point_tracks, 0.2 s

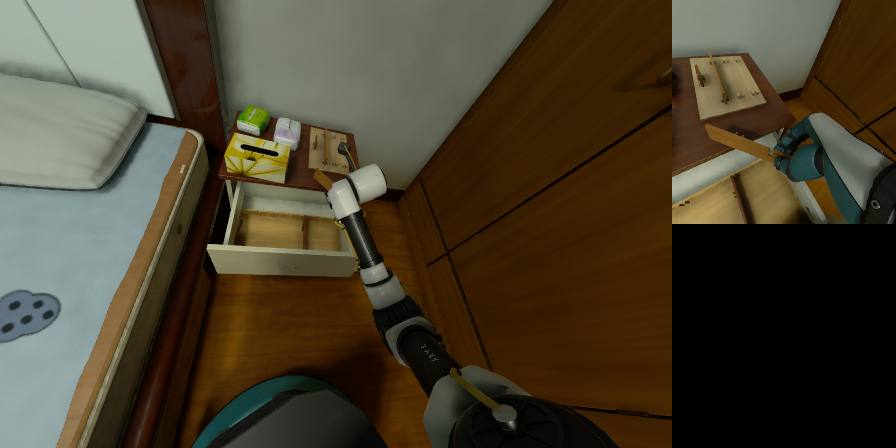R 27 -93 719, -55 28 79, 67 -42 61, 1, tips 15 39 124, 24 55 126, 6 55 126, -10 43 56, -22 42 51. Base. Head -33 31. Camera 766, 27 -53 -80
0: (368.2, 177.5, 0.624)
1: (341.1, 195.0, 0.712)
2: (345.3, 192.8, 0.725)
3: (0.015, 0.039, 0.124)
4: (0.024, 0.055, 0.126)
5: (0.006, 0.055, 0.126)
6: (-0.010, 0.043, 0.056)
7: (-0.022, 0.042, 0.051)
base: (0.000, 0.000, 0.000)
head: (-0.583, 0.546)

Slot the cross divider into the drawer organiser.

0: (360.0, 178.8, 0.628)
1: (332.6, 197.2, 0.709)
2: (335.9, 194.4, 0.723)
3: (0.016, 0.047, 0.121)
4: (0.023, 0.050, 0.124)
5: (0.006, 0.050, 0.123)
6: (-0.010, 0.042, 0.056)
7: (-0.021, 0.041, 0.052)
